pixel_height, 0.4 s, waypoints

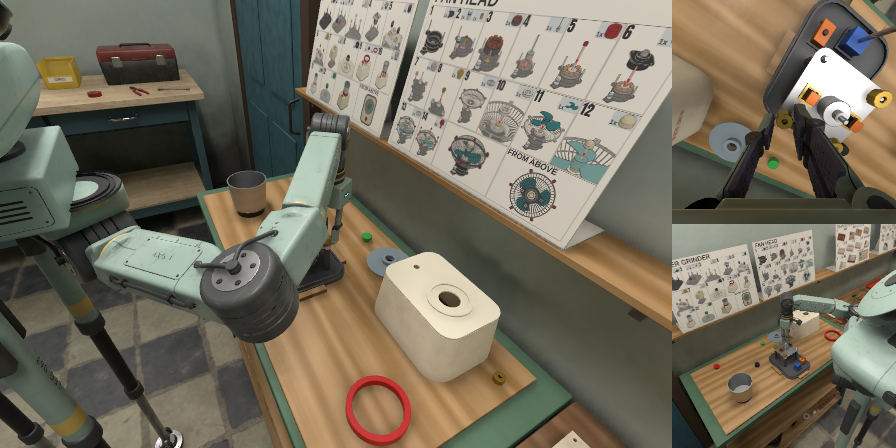R -4 478 626, 0 100 0, -86 0 50, 25. Base. Camera 615, 2 58 81, 100 -3 0

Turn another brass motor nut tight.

R327233138500501500490 B500501500
